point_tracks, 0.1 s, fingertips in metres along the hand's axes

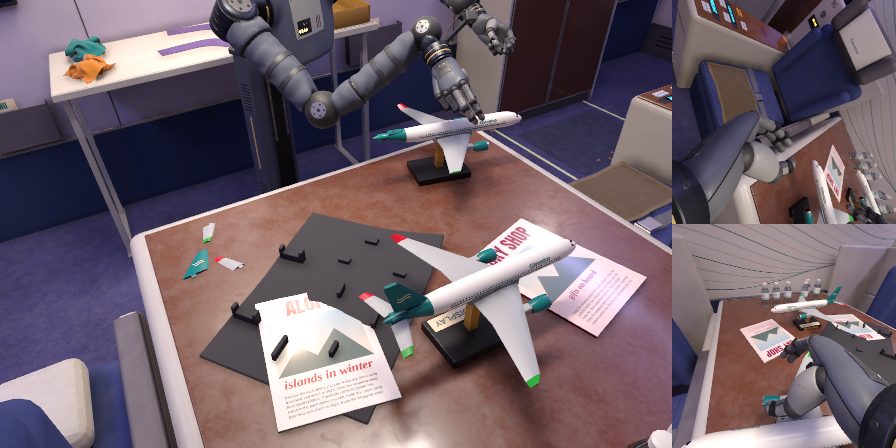R 321 -261 1133, 60 73 32, -20 53 -83, 71, tips 15 4 124, 24 90 126, 6 90 125, -10 40 66, -21 39 59. L 462 -497 1377, -10 77 -63, -93 -29 -21, 16, tips 15 -31 124, 24 -62 125, 6 -62 126, -10 -40 66, -21 -39 59. Base. Camera 1444, -7 -78 -62
0: (447.2, 65.8, 1.095)
1: (474.4, 102.9, 1.170)
2: (475.7, 116.2, 1.095)
3 thumb: (0.015, 0.004, 0.124)
4 index: (0.024, 0.090, 0.126)
5 middle: (0.006, 0.090, 0.125)
6 ring: (-0.010, 0.040, 0.066)
7 little: (-0.021, 0.039, 0.059)
10: (496.2, 22.7, 1.453)
11: (495.3, 42.3, 1.373)
12: (506.3, 47.1, 1.381)
13 thumb: (0.015, -0.031, 0.124)
14 index: (0.024, -0.062, 0.125)
15 middle: (0.006, -0.062, 0.126)
16 ring: (-0.010, -0.040, 0.066)
17 little: (-0.021, -0.039, 0.059)
base: (0.000, 0.000, 0.000)

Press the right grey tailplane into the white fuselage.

0: (447.2, 65.9, 1.095)
1: (474.4, 103.0, 1.170)
2: (475.8, 116.2, 1.095)
3 thumb: (0.014, 0.004, 0.124)
4 index: (0.023, 0.090, 0.126)
7 little: (-0.022, 0.039, 0.059)
10: (496.1, 22.0, 1.455)
11: (495.9, 41.0, 1.374)
12: (507.0, 45.9, 1.382)
13 thumb: (0.015, -0.031, 0.125)
14 index: (0.024, -0.063, 0.125)
15 middle: (0.007, -0.061, 0.125)
